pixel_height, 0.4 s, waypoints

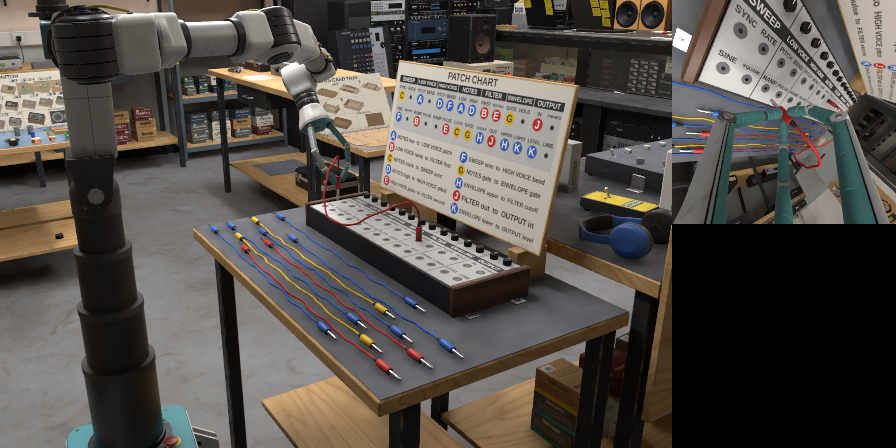R -9 454 1613, 33 80 -50, 45 -60 -66, 10, tips 0 -9 199, 11 5 199, -11 5 199. Base. Camera 607, -1 34 94, 100 2 0

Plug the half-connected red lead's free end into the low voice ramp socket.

R337187128499499499490t500502499i489499497m511498496 B500500500
